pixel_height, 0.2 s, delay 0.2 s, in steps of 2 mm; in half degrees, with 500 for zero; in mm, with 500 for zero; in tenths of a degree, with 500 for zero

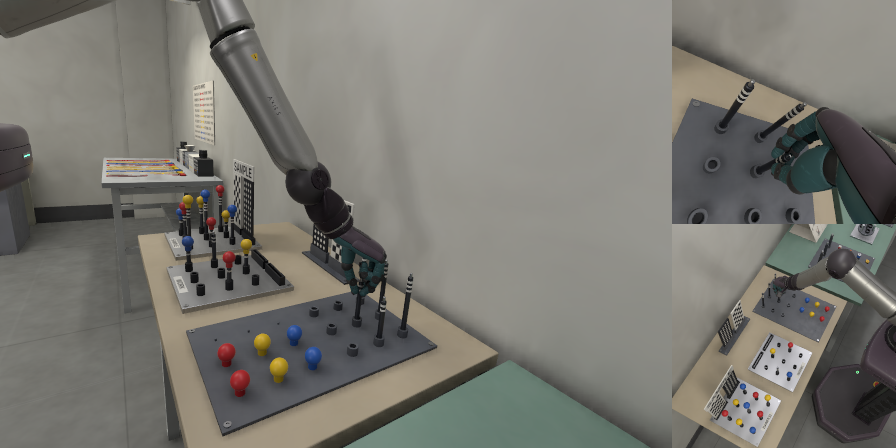R 69 299 607, 0 100 0, 98 0 21, 1, tips 15 39 124, 23 57 126, 6 53 125, -10 41 61, -22 40 55. Base. Camera 1208, 2 27 96, 100 -8 0

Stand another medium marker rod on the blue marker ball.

R334256482500493500499t500503499i500498499m500499500r500500501l500500500 B500500500
